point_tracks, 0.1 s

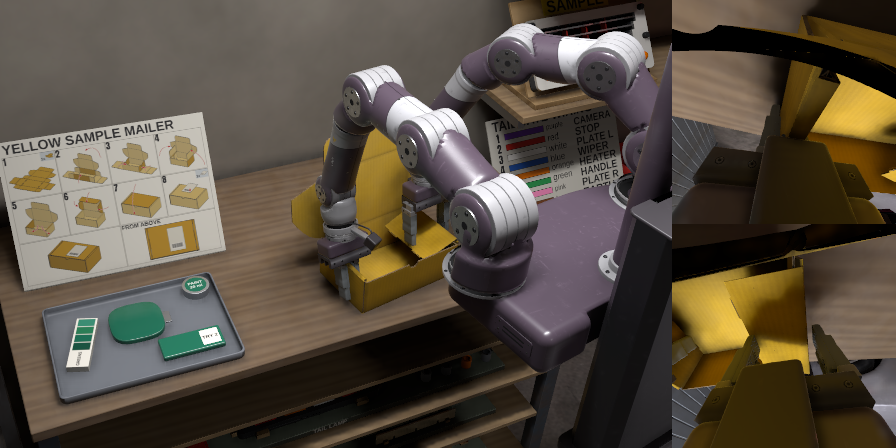R 191 16 1861, 5 86 51, 83 -32 46, 77. L 28 135 1790, 13 91 38, 83 -31 46, 13. Base. Camera 2050, 3 -80 -60
0: (426.0, 180.2, 1.800)
1: (407.5, 238.0, 1.839)
2: (443.4, 223.1, 1.883)
10: (341.3, 236.0, 1.744)
11: (355.4, 287.0, 1.798)
12: (341.8, 292.6, 1.782)
base: (0.000, 0.000, 0.000)

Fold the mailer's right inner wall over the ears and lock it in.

0: (425.5, 182.7, 1.804)
1: (408.5, 240.8, 1.841)
2: (443.6, 226.2, 1.884)
10: (341.2, 236.8, 1.746)
11: (355.5, 288.5, 1.797)
12: (343.0, 293.6, 1.783)
